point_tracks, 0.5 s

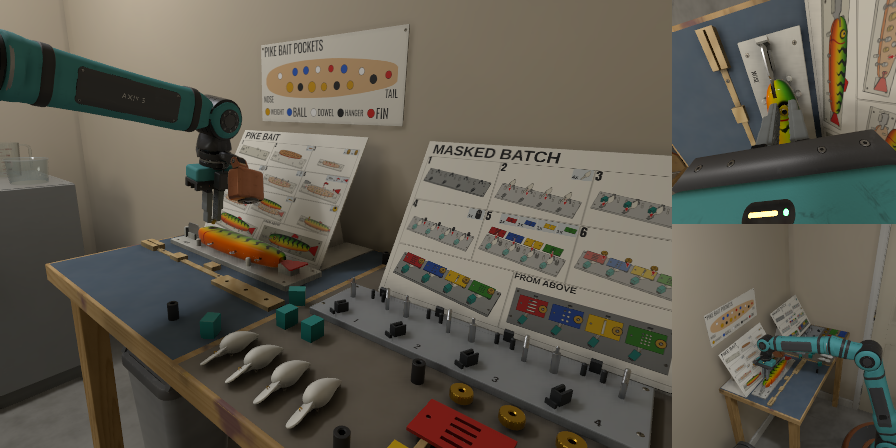R -285 -18 910, -15 92 35, 64 -18 74, 13. Base. Camera 300, 3 -97 -26
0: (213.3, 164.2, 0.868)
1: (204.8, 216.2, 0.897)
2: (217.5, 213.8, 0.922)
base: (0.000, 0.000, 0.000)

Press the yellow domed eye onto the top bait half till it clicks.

0: (213.2, 166.8, 0.869)
1: (207.3, 218.2, 0.904)
2: (214.9, 216.7, 0.918)
